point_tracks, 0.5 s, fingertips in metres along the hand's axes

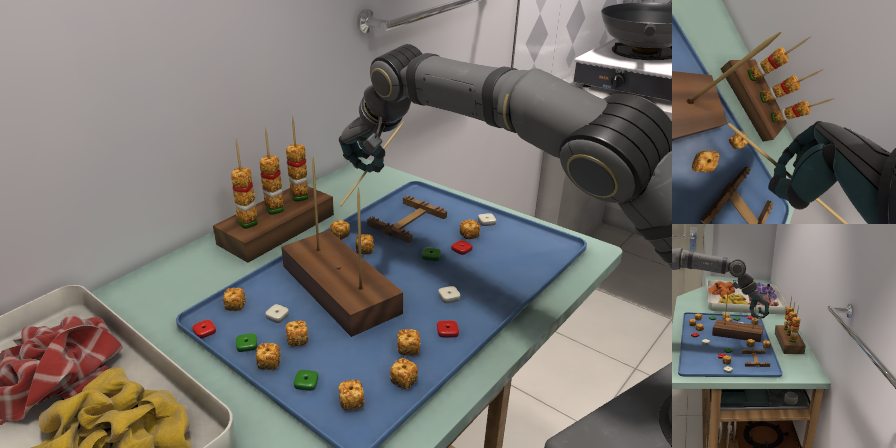R 52 -88 1004, 28 72 64, -74 -26 62, 0, tips 15 31 90, 16 43 92, 6 37 56. Base. Camera 578, -5 -86 -51
0: (347.3, 108.4, 0.927)
1: (371.6, 170.6, 0.998)
2: (362.2, 168.1, 1.010)
3 thumb: (0.015, 0.031, 0.090)
4 index: (0.016, 0.043, 0.092)
5 middle: (0.006, 0.037, 0.056)
base: (0.000, 0.000, 0.000)

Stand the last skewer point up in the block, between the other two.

0: (296.2, 111.6, 0.797)
1: (348.0, 151.1, 0.886)
2: (337.6, 148.1, 0.898)
3 thumb: (0.015, 0.033, 0.089)
4 index: (0.017, 0.039, 0.089)
